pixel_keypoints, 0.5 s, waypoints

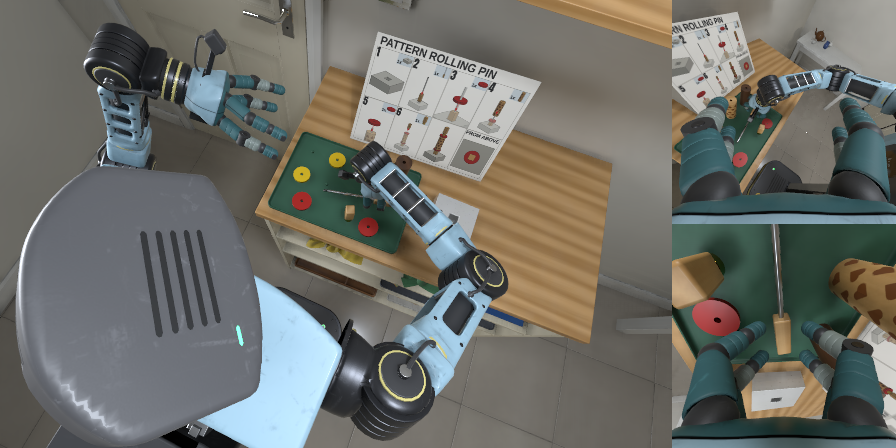R 116 -84 905, 20 20 96, 21 -96 16, 36, tips 19 -26 131, 19 26 131, -19 26 131, -19 -26 131. L -102 -173 546, 87 22 43, 12 77 -63, 112, tips 19 66 131, 19 -66 131, -19 -66 131, -19 66 131. Base. Camera 894, 4 -32 -95

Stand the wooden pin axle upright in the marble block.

R535440551536476544540445546t500500500i500500501m500500501r500500501 L362299500438379500438311500 B500500500
